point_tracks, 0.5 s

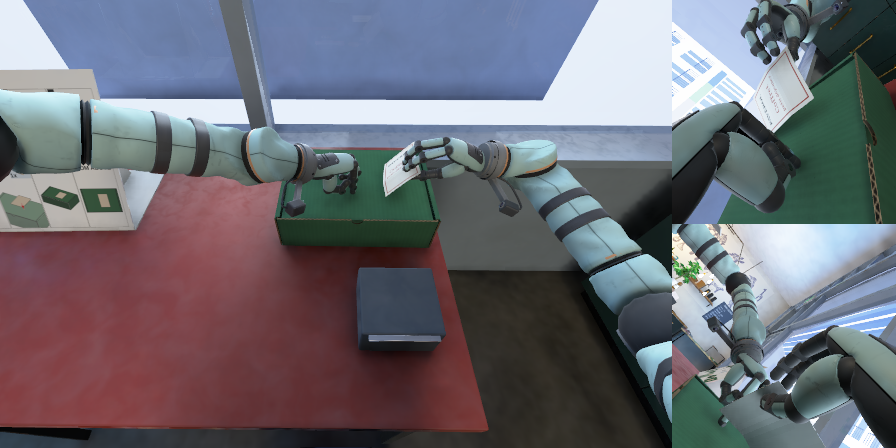R 131 -92 512, -86 27 43, -51 -50 -70, 15, tips 12 26 105, 18 53 105, 3 53 105. L 29 -66 574, 33 45 83, -81 58 1, 0, tips 18 -37 68, 15 -40 105, 5 -37 62. Base. Head 0 39. Camera 1296, 0 -63 -77
0: (486.8, 142.5, 0.461)
1: (414.6, 175.6, 0.525)
2: (407.9, 162.9, 0.500)
3: (0.012, 0.026, 0.105)
4: (0.018, 0.053, 0.105)
5: (0.003, 0.053, 0.105)
10: (328.6, 147.6, 0.475)
11: (345.9, 191.8, 0.574)
12: (354.4, 185.8, 0.574)
13: (0.018, -0.037, 0.068)
14: (0.015, -0.040, 0.105)
15: (0.005, -0.037, 0.062)
base: (0.000, 0.000, 0.000)
head: (-0.001, 0.681)

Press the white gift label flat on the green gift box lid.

0: (489.4, 141.6, 0.459)
1: (416.7, 175.2, 0.523)
2: (409.9, 162.1, 0.498)
3: (0.013, 0.025, 0.105)
10: (328.8, 148.3, 0.475)
11: (346.1, 192.4, 0.575)
12: (354.6, 186.3, 0.575)
13: (0.019, -0.038, 0.068)
14: (0.015, -0.041, 0.105)
15: (0.005, -0.036, 0.063)
head: (0.000, 0.680)
